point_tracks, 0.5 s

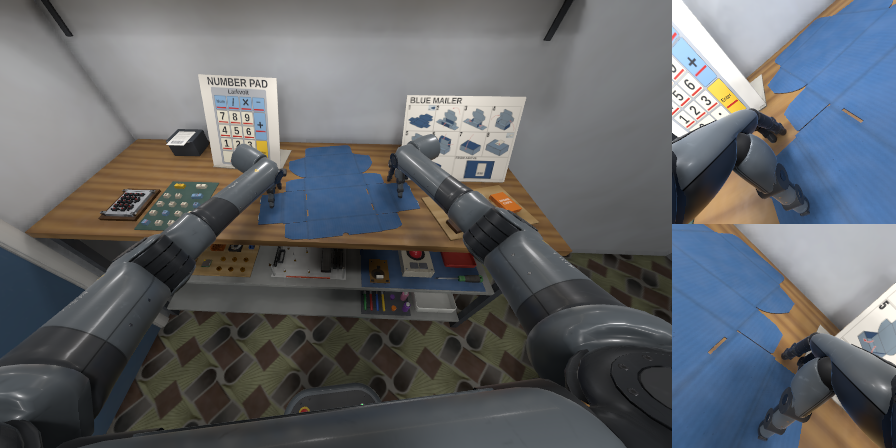R 229 -146 856, 1 72 69, -10 -69 72, 65, tips 17 -9 123, 29 101 125, 6 44 75, -13 40 67. L -227 -107 823, -1 72 69, 3 69 -72, 92, tips 17 8 123, 29 -101 125, 6 -100 123, -13 -40 66. Base. Head -6 49. Camera 1434, 0 -65 -76
0: (401.1, 155.4, 0.772)
1: (398.3, 191.2, 0.825)
2: (391.8, 178.6, 0.886)
3: (0.017, -0.009, 0.123)
4: (0.029, 0.101, 0.125)
5: (0.006, 0.044, 0.075)
6: (-0.013, 0.040, 0.067)
10: (266.5, 164.3, 0.740)
11: (270.6, 203.4, 0.783)
12: (275.6, 185.1, 0.863)
13: (0.017, 0.008, 0.123)
14: (0.029, -0.101, 0.125)
15: (0.006, -0.100, 0.123)
16: (-0.013, -0.040, 0.066)
base: (0.000, 0.000, 0.000)
head: (-0.100, 0.862)

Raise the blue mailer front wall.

0: (400.7, 156.9, 0.778)
1: (398.0, 192.3, 0.830)
2: (391.6, 179.7, 0.891)
5: (0.006, 0.044, 0.076)
6: (-0.013, 0.040, 0.068)
10: (267.2, 167.0, 0.747)
11: (271.1, 205.7, 0.789)
12: (276.1, 187.3, 0.871)
13: (0.017, 0.008, 0.124)
14: (0.029, -0.102, 0.125)
15: (0.006, -0.103, 0.125)
head: (-0.102, 0.862)
